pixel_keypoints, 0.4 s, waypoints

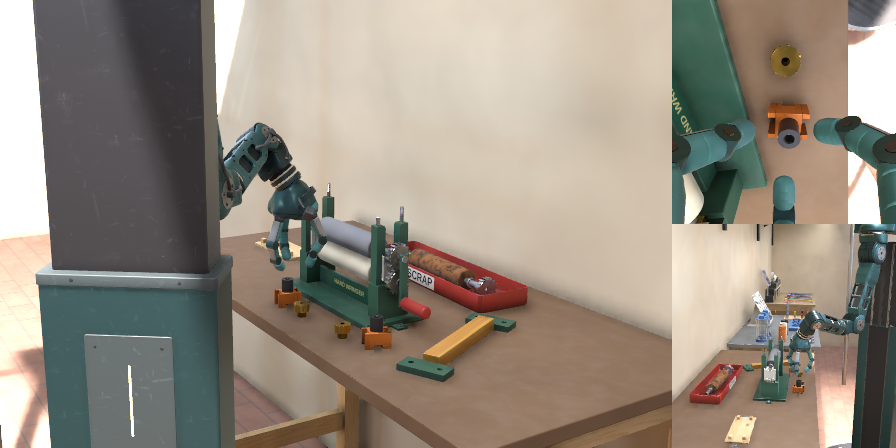R -87 70 1708, -2 96 29, -99 -6 12, 53, tips 0 -34 152, 30 17 153, -30 17 152. Base. Camera 574, 1 -97 -24

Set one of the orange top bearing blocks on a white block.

R454480503470566504437563503t500501500i498499500m502499500 B501500500
